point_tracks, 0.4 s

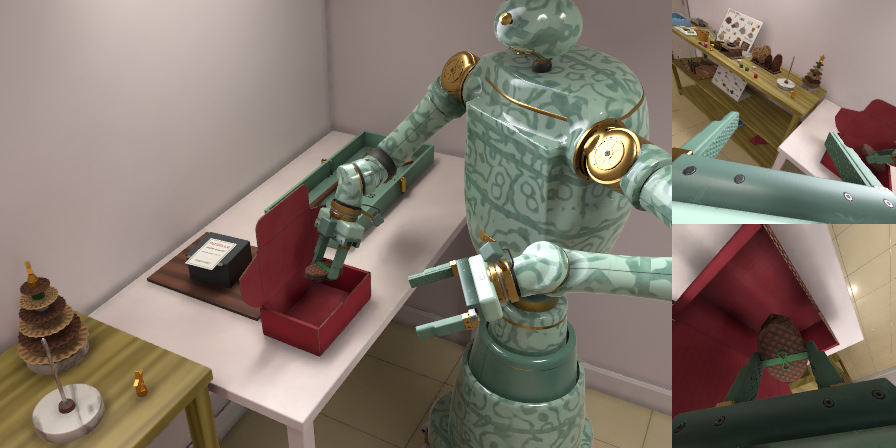R -24 96 1549, -32 92 24, 58 39 -72, 53. L 137 131 1133, -94 29 19, -1 -58 81, 110. Base. Camera 1048, -4 -84 -54
0: (341.7, 216.5, 1.520)
1: (314.9, 259.3, 1.575)
2: (333.7, 273.7, 1.522)
10: (492.3, 283.6, 1.110)
11: (415.2, 277.8, 1.186)
12: (424.2, 332.3, 1.080)
base: (0.000, 0.000, 0.000)

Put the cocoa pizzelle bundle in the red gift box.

0: (337.9, 231.7, 1.521)
1: (309.0, 271.5, 1.578)
2: (325.0, 287.7, 1.526)
10: (492.2, 283.7, 1.110)
11: (415.1, 277.8, 1.186)
12: (424.0, 332.3, 1.081)
